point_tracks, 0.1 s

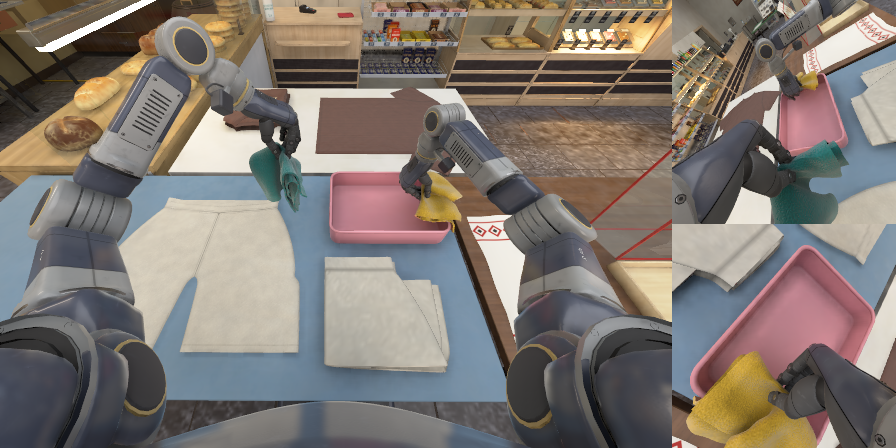R 265 -91 698, 55 49 68, -84 32 45, 4, tips 21 31 125, 21 52 126, 3 48 126, -12 47 122, -28 88 110. L -116 -166 522, -1 58 82, -93 30 -22, 4, tips 14 -30 125, 21 -48 125, 9 -51 126, -13 -48 121, -27 -50 109. Base. Head 0 54. Camera 612, 0 -58 -81
0: (407.6, 168.8, 0.617)
1: (423.9, 192.5, 0.693)
2: (416.3, 195.3, 0.704)
3: (0.021, 0.031, 0.125)
4: (0.021, 0.052, 0.126)
5: (0.003, 0.048, 0.126)
6: (-0.012, 0.047, 0.122)
7: (-0.028, 0.088, 0.110)
10: (273.9, 98.6, 0.424)
11: (280.0, 152.9, 0.519)
12: (290.2, 150.5, 0.525)
13: (0.014, -0.030, 0.125)
14: (0.021, -0.048, 0.125)
15: (0.009, -0.051, 0.126)
16: (-0.013, -0.048, 0.121)
17: (-0.027, -0.050, 0.109)
base: (0.000, 0.000, 0.000)
head: (0.001, 0.948)

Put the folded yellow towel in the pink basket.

0: (402.1, 171.9, 0.625)
1: (417.3, 195.5, 0.704)
2: (410.9, 197.8, 0.713)
3: (0.020, 0.071, 0.106)
4: (0.018, 0.028, 0.115)
5: (0.005, 0.037, 0.119)
7: (-0.028, 0.089, 0.110)
10: (273.9, 98.5, 0.424)
11: (280.9, 152.6, 0.520)
12: (289.2, 150.6, 0.524)
13: (0.020, -0.071, 0.106)
14: (0.018, -0.027, 0.114)
15: (0.005, -0.039, 0.120)
16: (-0.011, -0.044, 0.119)
17: (-0.027, -0.049, 0.109)
